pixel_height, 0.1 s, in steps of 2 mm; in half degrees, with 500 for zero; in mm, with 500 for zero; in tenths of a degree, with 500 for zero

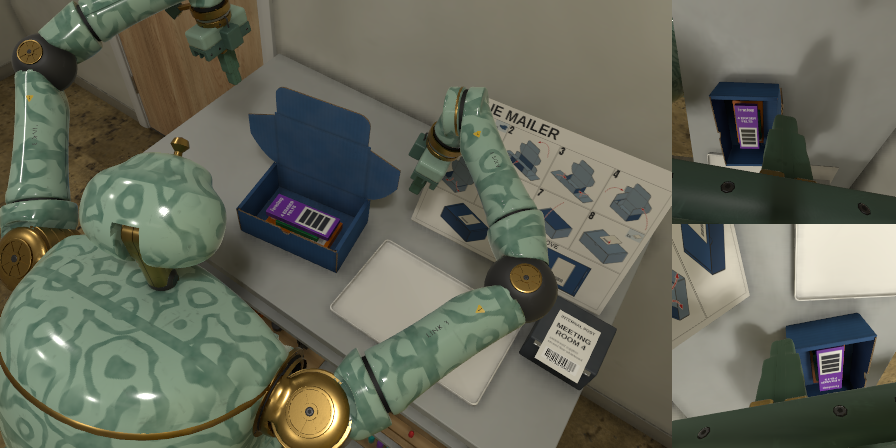R 168 744 660, -22 97 11, -43 1 -90, 0. L -186 644 849, 16 99 -4, 61 -7 79, 0. Base. Camera 1701, 2 80 61, 100 -2 0

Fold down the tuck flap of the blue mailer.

R416185478 L247067545507509504500 B500500500
